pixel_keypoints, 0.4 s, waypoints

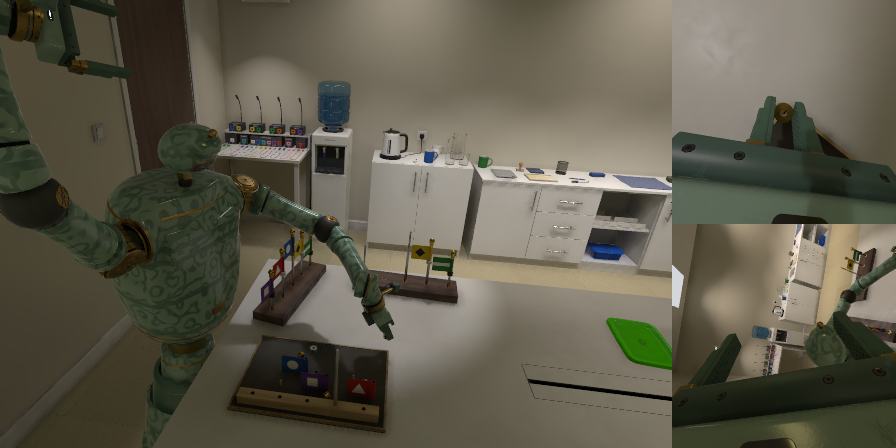R -391 -324 725, 62 -9 78, 25 96 -9, 110. L 162 344 1287, 36 79 49, 32 39 -86, 21. Base. Camera 901, 3 -92 -40

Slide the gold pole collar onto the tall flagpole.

R201197500 L557554572569599569567594555 B500500500
